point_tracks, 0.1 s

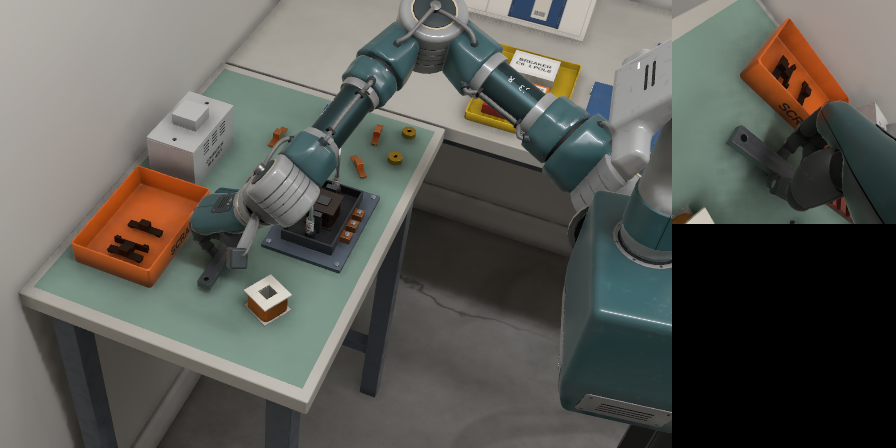R -168 44 1290, 1 56 83, -92 -32 22, 7, tips 15 31 124, 15 61 125, 6 45 63, -10 42 56, -22 42 51. Base. Camera 977, 7 -70 -71
0: (211.5, 206.3, 1.190)
1: (229.8, 255.6, 1.287)
2: (213.7, 249.7, 1.293)
3: (0.015, 0.031, 0.124)
4: (0.015, 0.061, 0.125)
5: (0.006, 0.045, 0.063)
6: (-0.010, 0.042, 0.056)
7: (-0.022, 0.042, 0.051)
base: (0.000, 0.000, 0.000)

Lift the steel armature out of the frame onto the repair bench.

0: (212.4, 210.3, 1.195)
1: (228.2, 258.2, 1.293)
2: (216.2, 253.7, 1.297)
3: (0.016, 0.045, 0.120)
4: (0.018, 0.049, 0.121)
6: (-0.011, 0.042, 0.056)
7: (-0.022, 0.042, 0.050)
